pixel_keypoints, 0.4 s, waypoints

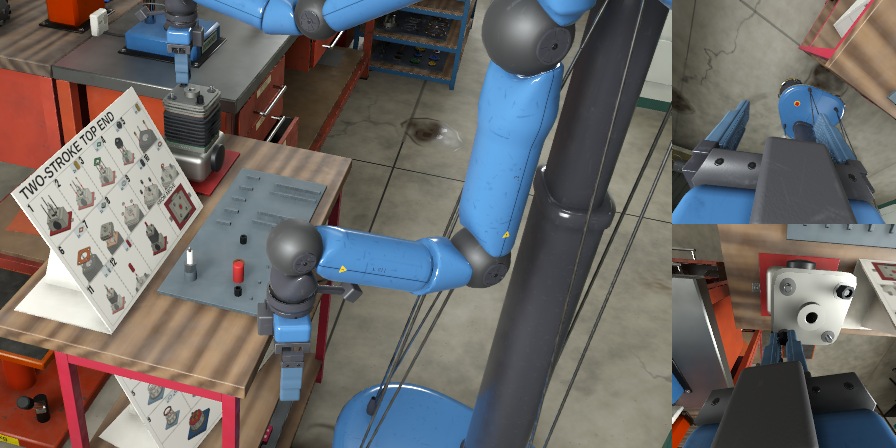R -344 -334 1720, -8 81 58, 0 58 -81, 12. L -72 211 1134, -8 81 58, -13 -59 80, 94. Base. Camera 1775, 8 -81 -58

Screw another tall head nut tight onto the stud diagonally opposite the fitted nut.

R346202500352272504345284497 L454620500 B500500500
